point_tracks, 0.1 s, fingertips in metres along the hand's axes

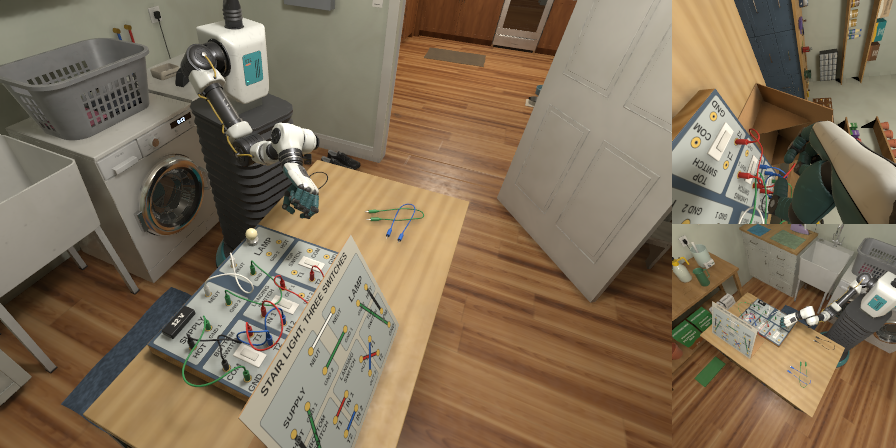R -108 -18 977, -34 94 3, 83 31 -47, 10, tips 17 29 106, 17 65 108, 6 44 74, -10 40 66, -21 39 59. Base. Camera 830, 3 -74 -67
0: (309.5, 173.6, 0.973)
1: (289.9, 214.6, 0.984)
2: (298.8, 218.1, 0.970)
3 thumb: (0.017, 0.029, 0.106)
4 index: (0.017, 0.065, 0.108)
5 middle: (0.006, 0.044, 0.074)
6 ring: (-0.010, 0.040, 0.066)
7 little: (-0.021, 0.039, 0.059)
base: (0.000, 0.000, 0.000)

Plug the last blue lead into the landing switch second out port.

0: (315.2, 181.4, 1.004)
1: (293.9, 219.6, 1.020)
2: (302.0, 223.9, 1.005)
6 ring: (-0.010, 0.040, 0.065)
7 little: (-0.021, 0.039, 0.060)
